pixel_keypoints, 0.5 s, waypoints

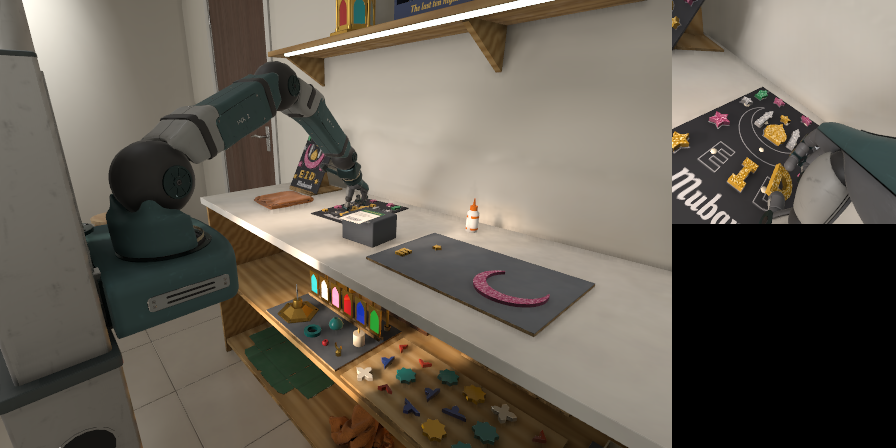R 64 -50 1239, -14 89 44, 70 -23 68, 18, tips 17 23 107, 17 69 108, 6 44 65. Base. Camera 379, -2 -95 -32

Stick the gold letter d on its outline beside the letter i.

R523432499515481505520479499t500502499i501496499m500500500 B500500500
